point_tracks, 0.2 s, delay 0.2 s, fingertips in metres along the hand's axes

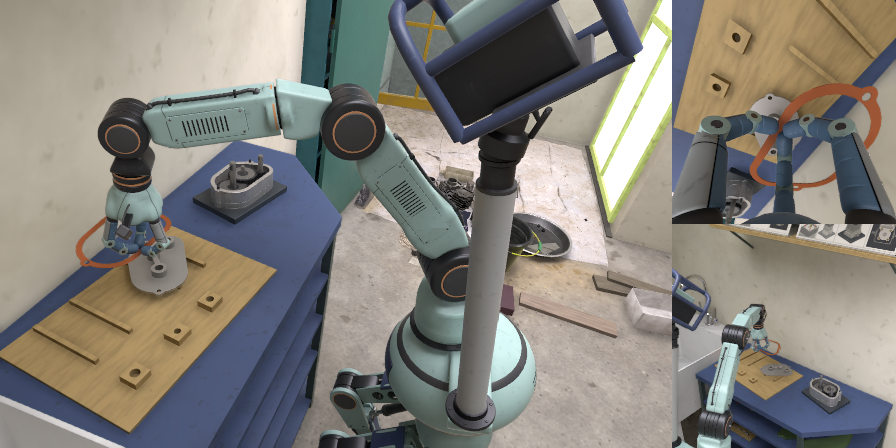R -367 49 892, -18 79 59, -91 -35 20, 5, tips 0 -15 133, 6 4 133, -7 5 133. Base. Camera 1607, 11 -80 -59
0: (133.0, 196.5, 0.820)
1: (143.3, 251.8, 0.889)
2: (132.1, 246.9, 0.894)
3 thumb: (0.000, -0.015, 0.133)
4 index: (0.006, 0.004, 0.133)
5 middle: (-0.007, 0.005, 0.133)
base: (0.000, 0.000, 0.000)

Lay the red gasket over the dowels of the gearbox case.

0: (165.5, 172.9, 0.891)
1: (172.9, 225.8, 0.959)
2: (164.6, 222.3, 0.964)
3 thumb: (0.000, -0.011, 0.131)
4 index: (0.002, 0.002, 0.131)
5 middle: (-0.004, 0.003, 0.131)
